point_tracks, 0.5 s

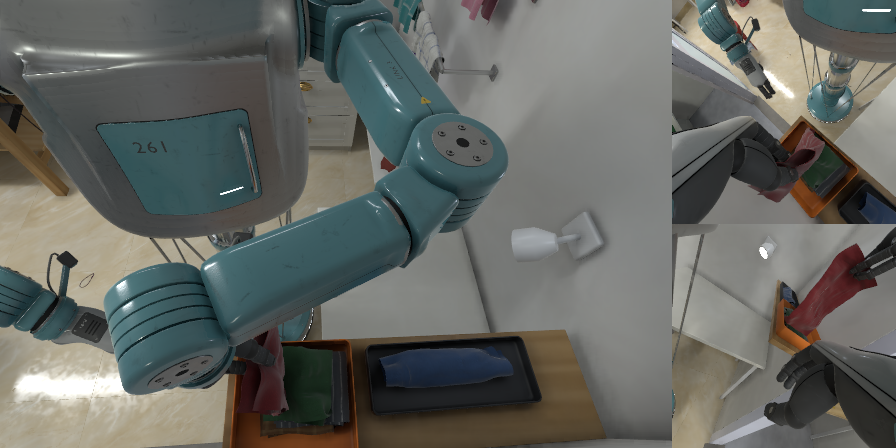R -354 217 633, 1 53 85, 95 26 -17, 33, tips 15 23 124, 21 70 125, 4 70 125. L -96 171 439, 55 44 71, 83 -26 -49, 0, tips 15 -38 125, 22 -49 125, 5 -48 126. Base. Camera 1079, 8 -51 -86
0: (101.6, 323.5, 0.531)
1: (127.4, 338.0, 0.637)
2: (152.1, 347.3, 0.628)
3: (0.015, 0.023, 0.124)
4: (0.021, 0.070, 0.125)
5: (0.004, 0.070, 0.125)
10: (175.2, 339.3, 0.355)
11: (264.7, 358.1, 0.434)
12: (253.2, 359.3, 0.444)
13: (0.015, -0.038, 0.125)
14: (0.022, -0.049, 0.125)
15: (0.005, -0.048, 0.126)
base: (0.000, 0.000, 0.000)

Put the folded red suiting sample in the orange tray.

3: (0.015, 0.022, 0.124)
5: (0.004, 0.071, 0.125)
10: (200.1, 344.1, 0.369)
11: (282.0, 360.6, 0.450)
12: (270.5, 361.7, 0.460)
13: (0.017, -0.058, 0.117)
14: (0.020, -0.037, 0.120)
15: (0.005, -0.041, 0.122)
